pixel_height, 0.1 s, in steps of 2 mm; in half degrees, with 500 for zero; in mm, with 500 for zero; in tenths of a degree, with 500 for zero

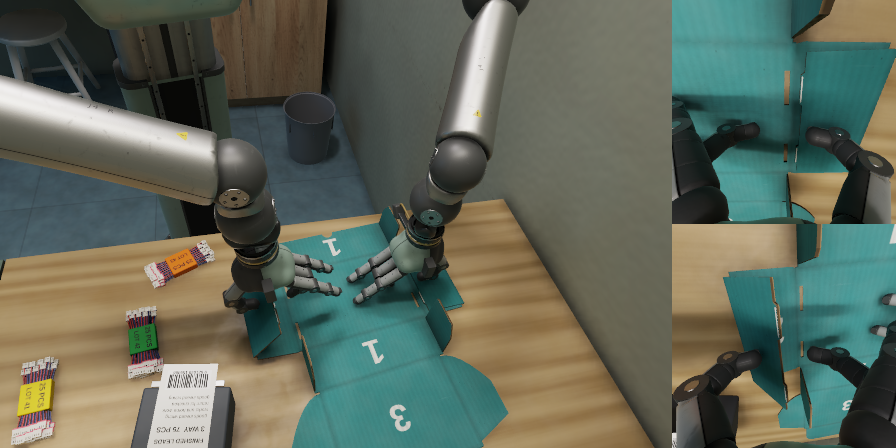R -48 658 363, 12 99 3, 94 -12 31, 45, tips 0 -32 129, 23 102 129, 0 31 131, -23 102 129. L 194 710 444, 2 100 1, 97 -2 25, 45, tips 0 31 128, 23 -102 130, 0 -32 131, -23 -103 129. Base. Camera 1515, 7 77 63, 100 -9 0

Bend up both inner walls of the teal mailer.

R273300428500500500498t500502500i500500500m500500500r500500500 L404283399500501502502t500502503i500499499m500499500r500500500 B500500500
